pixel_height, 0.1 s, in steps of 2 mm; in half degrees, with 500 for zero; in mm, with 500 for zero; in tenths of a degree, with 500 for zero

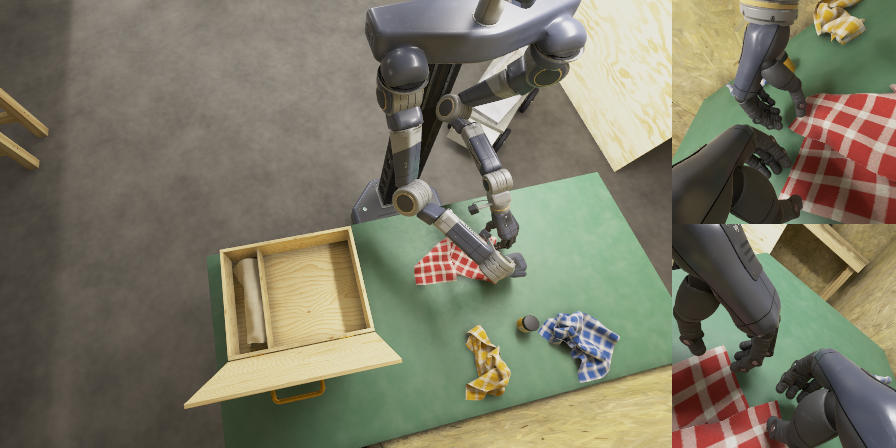R 550 1172 339, 3 100 6, 96 -4 28, 29, tips 15 26 124, 21 69 126, 4 70 125, -12 71 121, -28 73 110. L 537 1176 436, 1 100 -3, -51 3 86, 33, tips 15 -23 124, 21 -71 125, 4 -71 125, -13 -72 121, -28 -74 109. Base. Camera 2060, 0 92 39, 100 0 0

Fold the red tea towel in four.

R499266440500500500501t500498500i500500499m500499500r500500500l500498500 L491239438500500500499t500500500i500501500m500500500l500500500 B500500500
